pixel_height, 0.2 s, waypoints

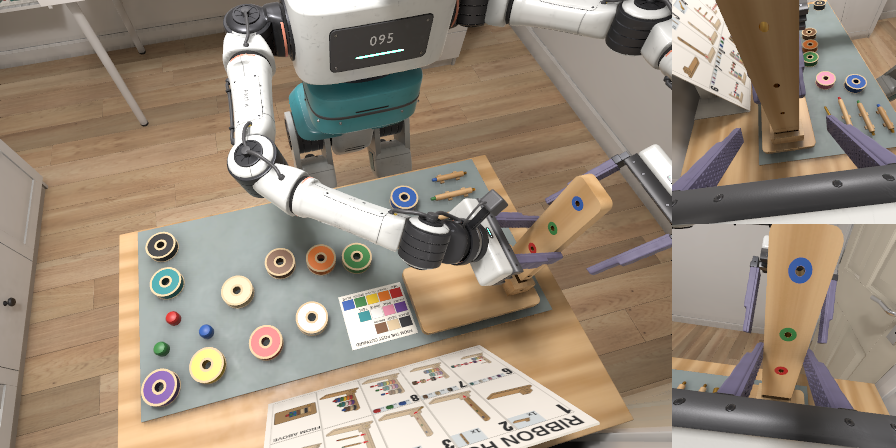R 345 600 299, 88 42 23, 25 0 -97, 60. L 409 606 316, -68 71 -17, -25 0 97, 128. Base. Camera 799, -1 88 48, 100 1 0

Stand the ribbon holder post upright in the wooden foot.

R538240194501499500490 L573231193 B500500500
